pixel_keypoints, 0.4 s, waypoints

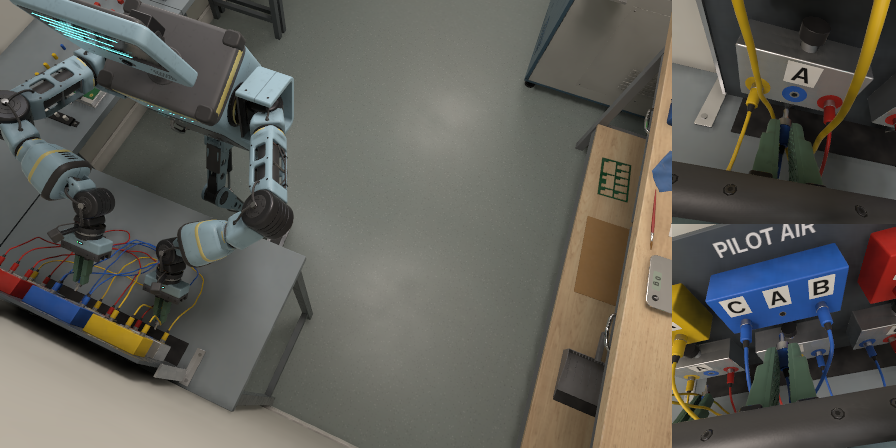R -658 139 1117, -31 92 26, -92 -35 16, 11. L -493 261 1211, -30 92 27, -92 -35 16, 11. Base. Camera 2174, 0 -38 -92

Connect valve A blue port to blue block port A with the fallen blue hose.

R251519497246584498240580496 L332584499320638498326642499 B500500500
